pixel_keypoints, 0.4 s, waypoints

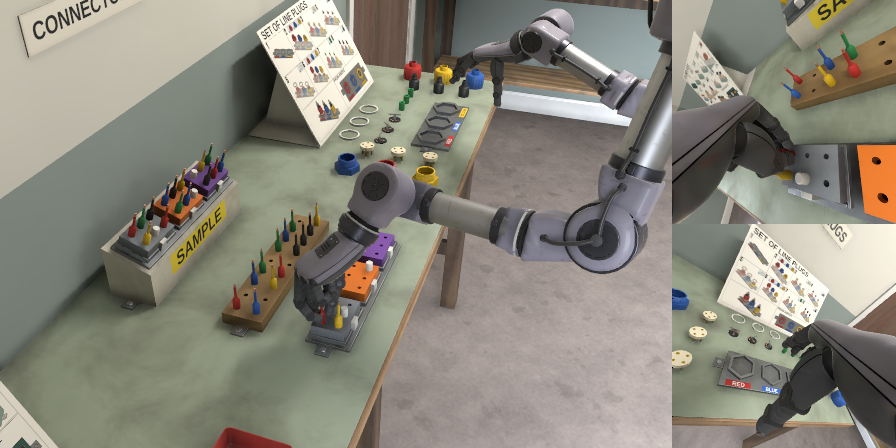R 322 -309 1605, -19 73 65, -74 -54 40, 96, tips 15 -12 123, 26 105 124, 5 106 125, -16 106 122, -40 102 103. L -23 138 1109, 5 92 38, 97 -14 22, 2, tips 14 -38 124, 21 -54 125, 5 -55 125, -12 -43 56, -28 -40 51. Base. Camera 786, 0 -83 -56

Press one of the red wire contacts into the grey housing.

R656227500 L479522498490624497479627498t505466483i499516493m500518491r500501501l500500500 B500500500
